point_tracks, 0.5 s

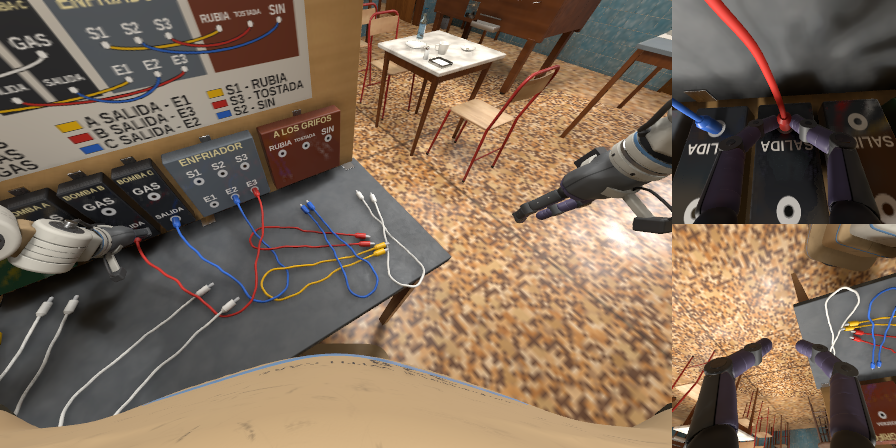R 366 -15 414, -3 41 91, -99 14 -10, 27, tips 0 -22 146, 0 22 146. L -514 36 575, -31 0 95, -88 38 -28, 9, tips 0 14 145, 0 -12 146. Base. Head 0 54. Camera 568, 0 -59 -81
0: (606.8, 175.6, 0.305)
1: (544.2, 213.0, 0.416)
2: (521.3, 216.4, 0.412)
3: (0.000, -0.022, 0.146)
4: (0.000, 0.022, 0.146)
10: (102.8, 240.2, 0.460)
11: (128.2, 239.2, 0.570)
12: (141.0, 234.6, 0.579)
13: (0.000, 0.014, 0.145)
14: (0.000, -0.012, 0.146)
base: (0.000, 0.000, 0.000)
head: (-0.001, 0.944)

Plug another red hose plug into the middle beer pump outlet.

0: (605.8, 175.3, 0.305)
1: (543.6, 212.7, 0.417)
2: (520.7, 216.1, 0.412)
10: (102.9, 237.3, 0.463)
11: (129.7, 235.5, 0.574)
12: (138.4, 232.3, 0.580)
13: (0.000, -0.014, 0.129)
14: (0.000, 0.029, 0.118)
head: (-0.002, 0.942)
